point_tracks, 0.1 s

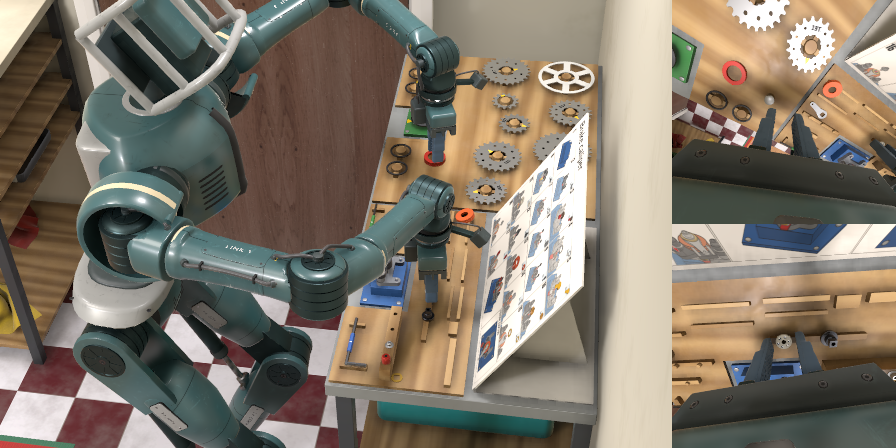R 166 111 1959, 6 74 67, -1 67 -74, 32. L 188 -138 2106, 4 74 67, 16 65 -74, 24. Base. Camera 1428, -5 -74 -67
0: (430.0, 235.8, 1.879)
1: (429.1, 275.8, 1.978)
2: (430.7, 296.9, 1.939)
10: (436.0, 97.0, 2.026)
11: (437.4, 156.5, 2.090)
12: (432.1, 142.4, 2.122)
base: (0.000, 0.000, 0.000)

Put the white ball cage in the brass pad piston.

0: (430.0, 235.7, 1.879)
1: (429.3, 278.3, 1.973)
2: (430.6, 294.1, 1.944)
10: (436.0, 97.2, 2.026)
11: (437.4, 156.6, 2.090)
12: (432.1, 142.5, 2.122)
